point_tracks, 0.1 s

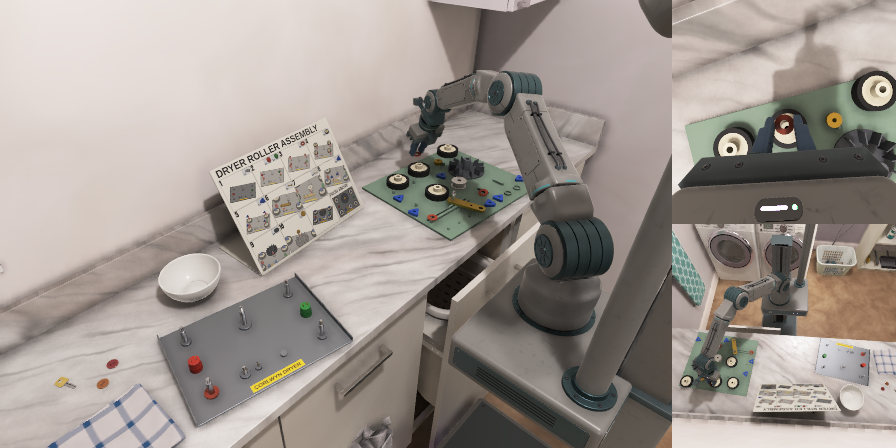R 275 -249 1576, -15 53 83, 88 -32 36, 27. Base. Camera 821, -4 -81 -59
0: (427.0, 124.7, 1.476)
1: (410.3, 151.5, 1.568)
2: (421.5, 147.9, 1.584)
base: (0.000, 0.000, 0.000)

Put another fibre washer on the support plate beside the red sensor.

0: (417.6, 130.7, 1.440)
1: (403.8, 157.2, 1.534)
2: (408.5, 155.4, 1.543)
